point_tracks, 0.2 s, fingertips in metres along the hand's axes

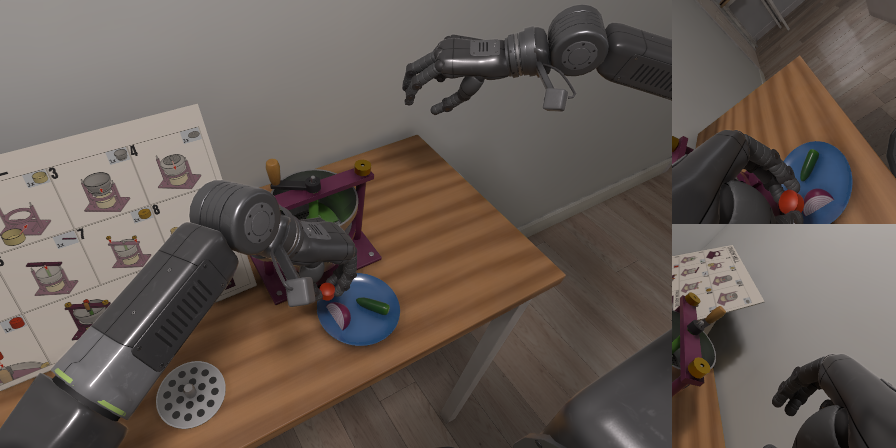R 143 -198 725, -45 37 81, -88 -35 -32, 35, tips 15 22 125, 24 71 126, 6 71 125, -10 40 66, -22 39 59. L -12 91 642, -2 67 74, -84 39 -38, 13, tips 15 -31 124, 25 -59 125, 6 -59 125, -10 -43 56, -22 -42 51. Base. Camera 666, 2 -67 -75
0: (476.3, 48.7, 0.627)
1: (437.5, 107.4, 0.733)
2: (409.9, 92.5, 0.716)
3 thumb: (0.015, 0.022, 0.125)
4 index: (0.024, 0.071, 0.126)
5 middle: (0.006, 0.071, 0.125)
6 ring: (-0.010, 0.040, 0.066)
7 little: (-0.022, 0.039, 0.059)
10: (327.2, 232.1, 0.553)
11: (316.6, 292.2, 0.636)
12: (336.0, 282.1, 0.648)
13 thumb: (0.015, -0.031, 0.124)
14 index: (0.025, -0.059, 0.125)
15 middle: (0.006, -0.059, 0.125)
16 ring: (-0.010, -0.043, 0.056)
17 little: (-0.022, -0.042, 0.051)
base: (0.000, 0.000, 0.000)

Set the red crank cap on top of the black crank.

0: (476.5, 48.6, 0.627)
1: (437.6, 107.4, 0.734)
2: (409.9, 92.4, 0.716)
10: (326.6, 182.3, 0.554)
11: (320.7, 247.5, 0.639)
12: (331.4, 240.5, 0.648)
13 thumb: (0.017, -0.047, 0.119)
14 index: (0.022, -0.049, 0.122)
15 middle: (0.006, -0.054, 0.123)
16 ring: (-0.011, -0.043, 0.055)
